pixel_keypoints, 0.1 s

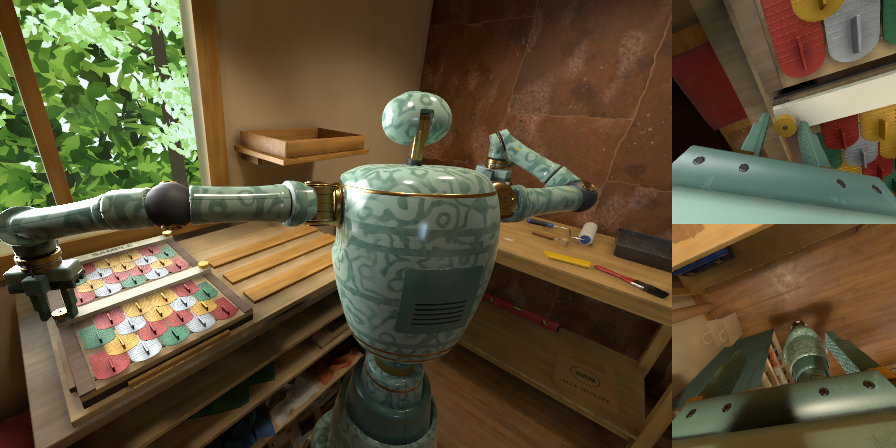R 562 -93 1126, -7 91 40, 65 34 -68, 110. L -621 200 672, -5 93 37, 96 -5 27, 40. Base. Camera 567, 6 -92 -40

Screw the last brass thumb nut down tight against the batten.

L208561499241623517206640484 B500500500
